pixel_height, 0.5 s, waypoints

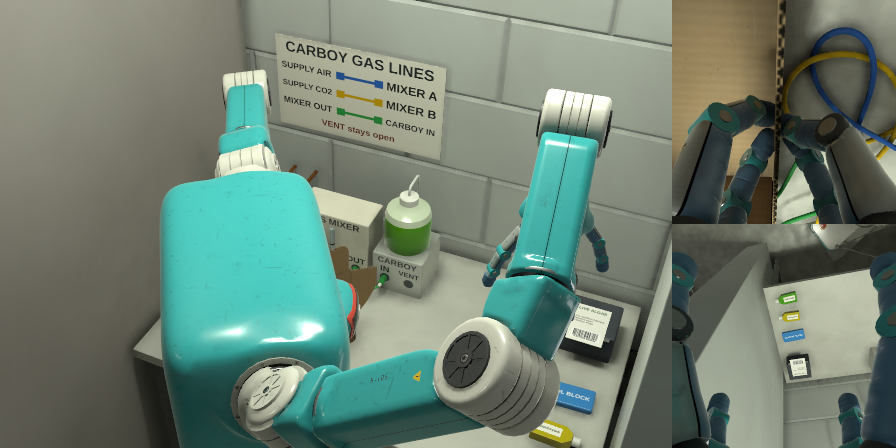R 248 718 788, 0 100 0, -17 0 99, 126, tips 0 -73 123, 72 0 123, 0 72 123, -72 0 123. L -167 1369 1397, -1 100 -1, -99 0 13, 2, tips 0 2 121, 13 0 122, 0 -14 123, -8 0 121. Base. Camera 1426, -1 63 78, 100 2 0

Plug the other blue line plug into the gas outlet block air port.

R545270708 L273306055500471500498t500480485i487501493m499513493r513500493 B500500500
